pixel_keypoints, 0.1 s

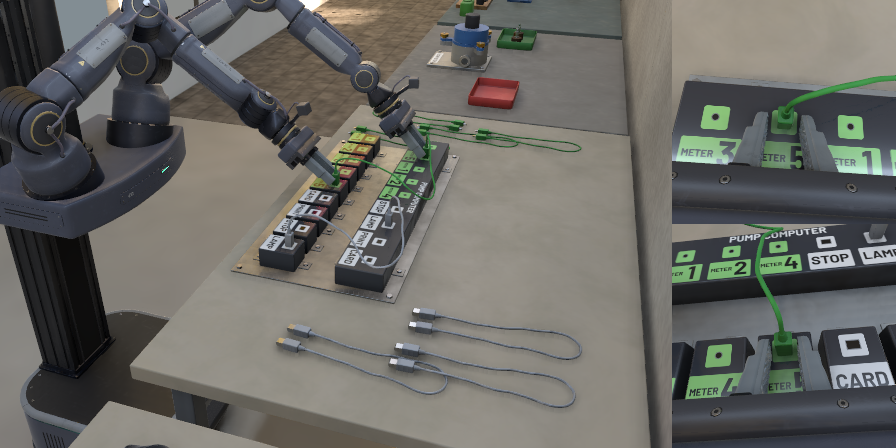R -11 -109 1551, 74 67 9, -33 48 -81, 25. L 210 -182 1675, 62 76 19, -33 47 -82, 30. Base. Camera 754, 0 -86 -50

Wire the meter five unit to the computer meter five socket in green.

R455373500498420502491434498 L554330500 B500500500
